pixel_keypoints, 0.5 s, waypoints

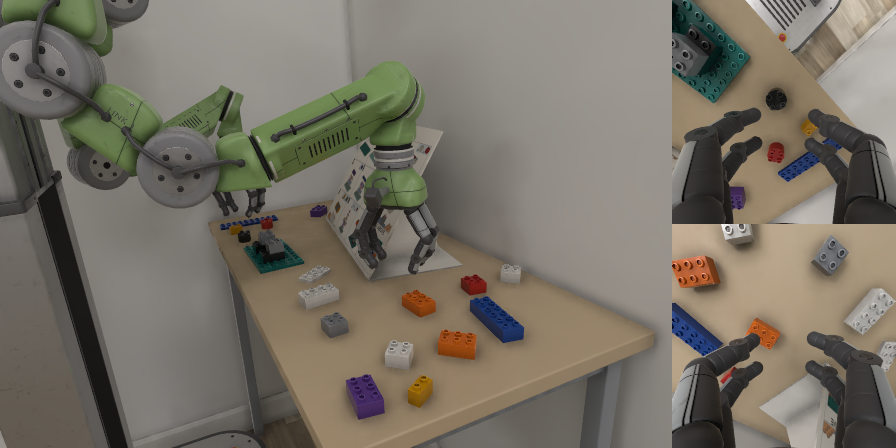R 98 55 711, 7 95 32, -88 -9 46, 50, tips 18 -33 147, 18 33 147, -18 33 147, -18 -33 147. L -237 -37 1110, 8 95 31, -91 -6 41, 50, tips 19 33 146, 18 -33 146, -18 -33 146, -18 33 146. Base. Camera 363, -8 -95 -31

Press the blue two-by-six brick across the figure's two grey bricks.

R647466408669579439620588385t500500500i500501500m500501500r500500500 L398406500393476501418478499t500500501i500500500m500499500r500500500 B500500500
